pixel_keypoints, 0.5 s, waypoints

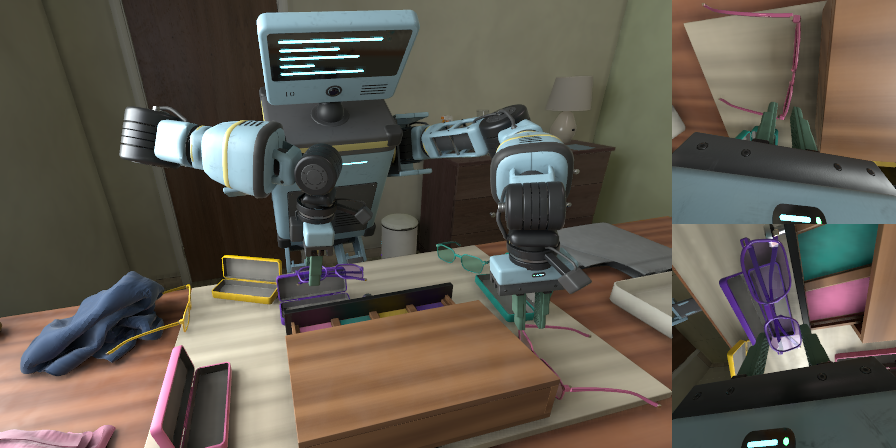R -45 90 657, -8 86 50, 19 51 -84, 45. L 325 161 569, 20 90 39, -98 14 16, 20. Base. Camera 1277, -5 -92 -39

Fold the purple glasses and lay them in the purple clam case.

R479489502474555498477584506 L692554506678646505703643505 B500500500
